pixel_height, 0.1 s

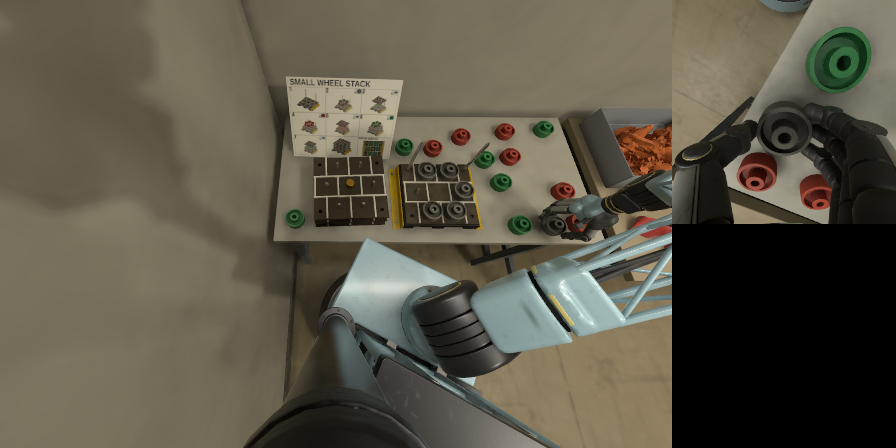R 830 813 278, 0 100 1, -50 0 86, 68, tips 0 -46 176, 30 34 178, 0 46 178, -30 36 178. Base. Camera 868, 0 94 33, 100 0 0

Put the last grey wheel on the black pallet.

R558218094500492500485t500522496i500492499m500480497r500490498 B500500500
